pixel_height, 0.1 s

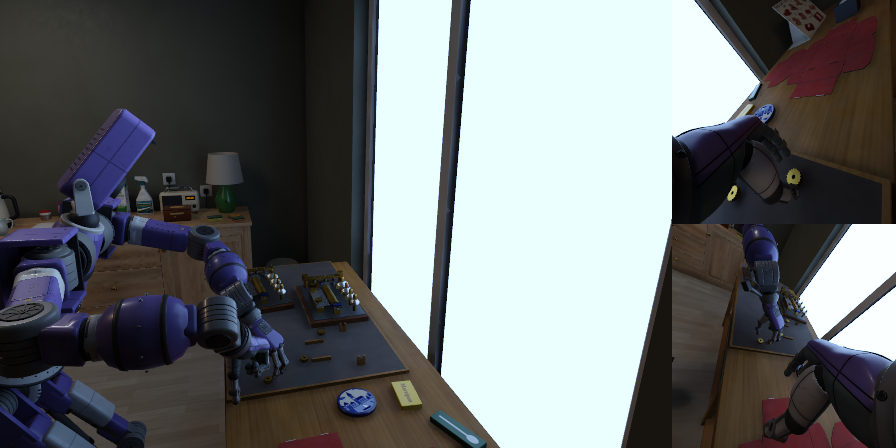R -180 543 739, 0 100 0, 31 0 95, 47, tips 15 4 124, 15 89 126, 7 43 74, -10 40 66. L -185 694 1005, 1 100 0, -90 0 43, 40, tips 15 -19 125, 24 -74 125, 6 -75 125, -10 -40 66. Base. Camera 748, 0 27 96, 100 0 0

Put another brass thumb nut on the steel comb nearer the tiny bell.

R246383205500500500499t500501500i500500500m500500500r500500500 L267372044500500500501t500500500i500500500m500500500r500500500 B500500500
